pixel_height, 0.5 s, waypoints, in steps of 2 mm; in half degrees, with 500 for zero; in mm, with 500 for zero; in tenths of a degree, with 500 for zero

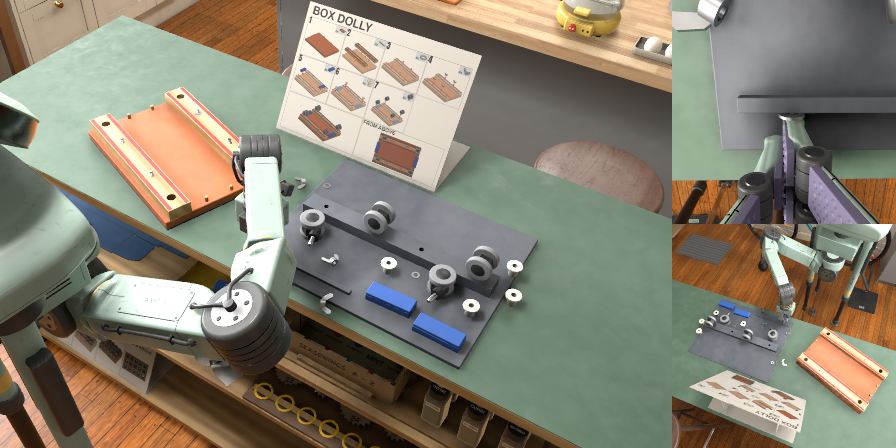R -116 987 923, -2 100 -3, 84 0 -55, 0. Base. Camera 1894, 2 69 72, 100 -2 0

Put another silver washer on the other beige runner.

R264255457 B500500500
